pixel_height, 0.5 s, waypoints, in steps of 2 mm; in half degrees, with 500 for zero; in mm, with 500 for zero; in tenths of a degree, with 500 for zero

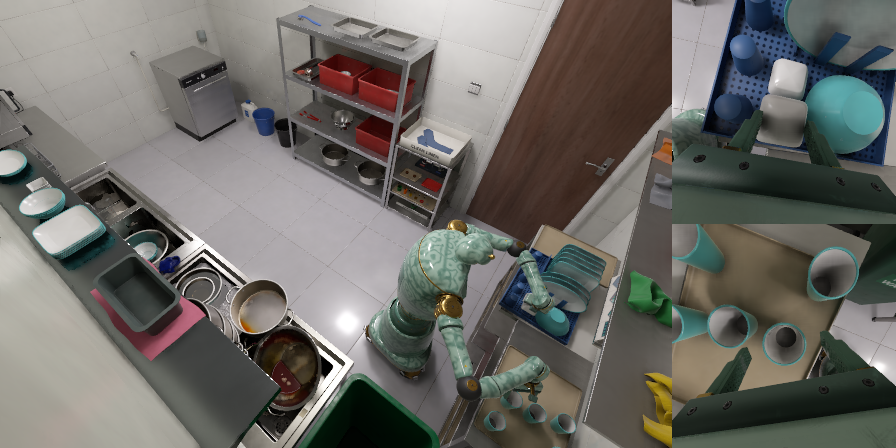R 802 1562 341, -3 96 -28, -100 -1 7, 97. L 1059 1601 791, 30 89 35, 76 0 -65, 58. Base. Camera 2499, 1 76 65, 100 -1 0

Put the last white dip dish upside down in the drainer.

R515397456 L530307437503502498491
